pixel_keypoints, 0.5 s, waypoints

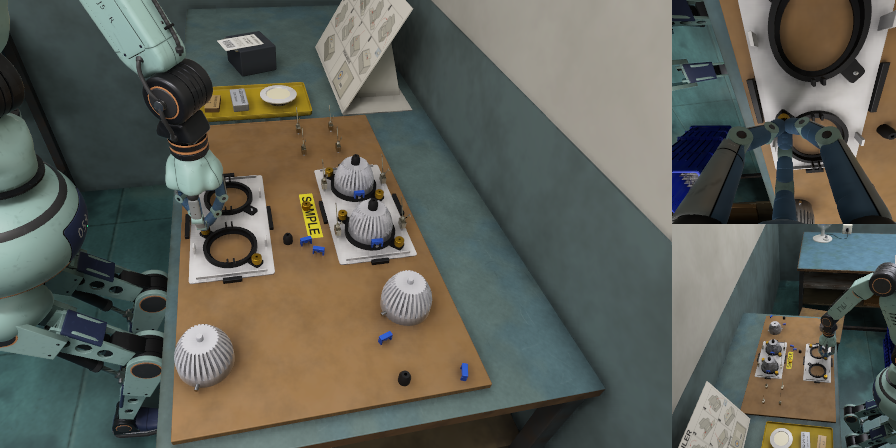R -238 -7 845, -5 73 69, 90 33 -28, 0, tips 0 -6 147, 7 4 147, -6 5 147. Base. Camera 637, 4 -73 -69

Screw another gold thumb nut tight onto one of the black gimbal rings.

R357412500361497489374488512t500504498i495497497m505496497 B500500500
